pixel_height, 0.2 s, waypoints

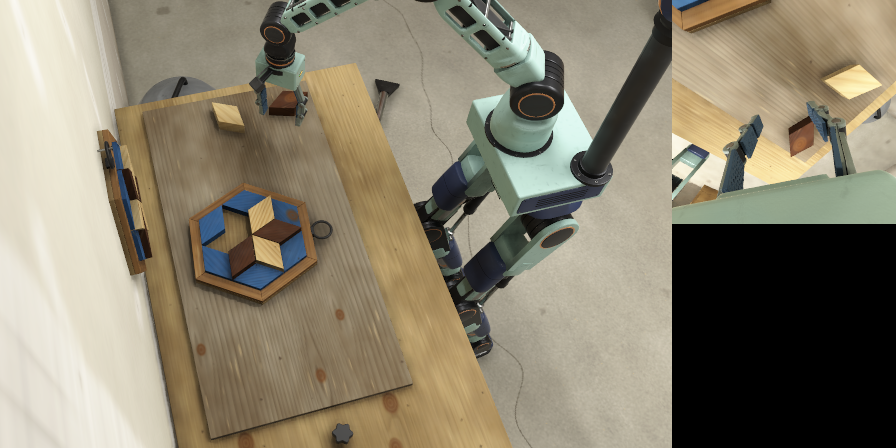R -65 1407 1144, 0 100 -1, -94 0 35, 79. Base. Camera 1509, 4 86 51, 100 -5 0

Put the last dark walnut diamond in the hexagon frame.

R284095099501512499500 B500500500
